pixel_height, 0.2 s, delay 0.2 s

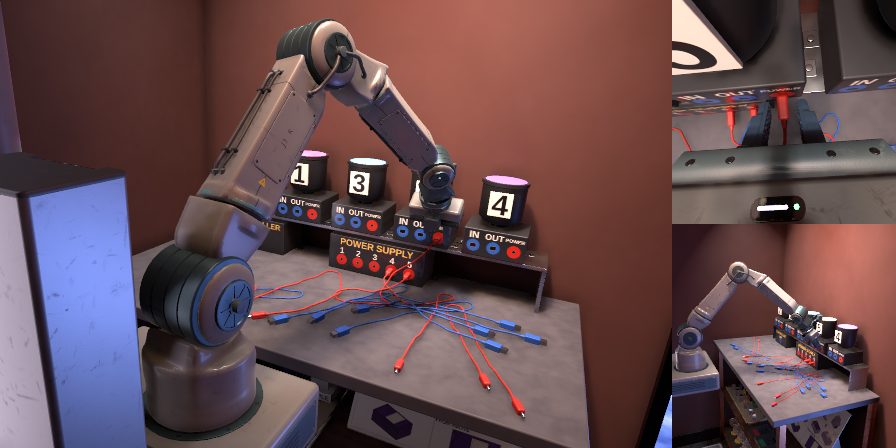R 258 355 1056, 23 83 51, 91 1 -42, 30. Base. Camera 502, 2 30 95, 100 -6 0

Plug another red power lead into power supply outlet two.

R427226181500484500500
